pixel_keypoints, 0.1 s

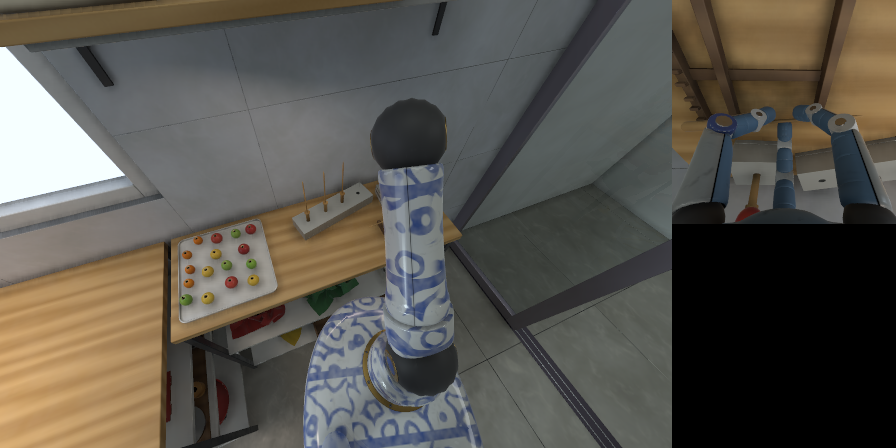R 195 -25 836, -7 51 86, -99 -16 2, 15, tips 0 -20 146, 18 10 147, -5 4 146. Base. Camera 698, 0 -58 -81

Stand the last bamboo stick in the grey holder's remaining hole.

R568451483559484486554482485t500501499i498500499m503498498 B500500500
